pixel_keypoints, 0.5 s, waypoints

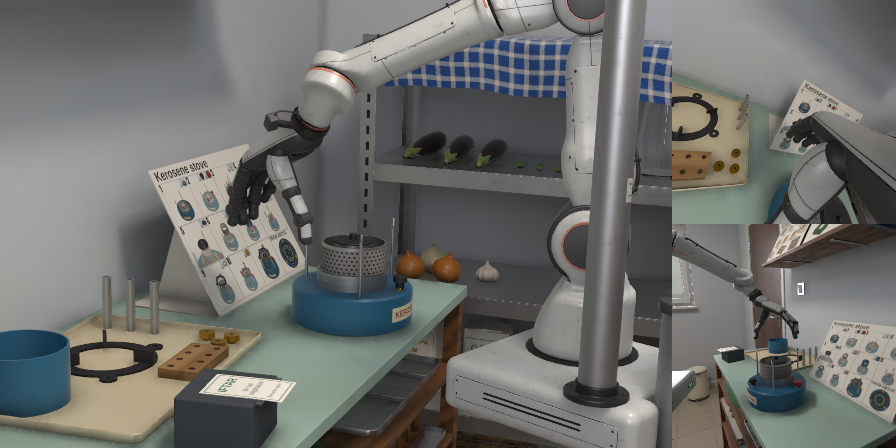R -114 6 1868, -1 97 23, -68 -18 71, 136, tips 21 -26 169, 29 156 172, 6 157 173, -18 158 168, -40 155 141. Base. Camera 607, 2 -98 -21

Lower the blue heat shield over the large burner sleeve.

R371427456405548459339524454t500509503i500496501m500498501r500500500 B500500500
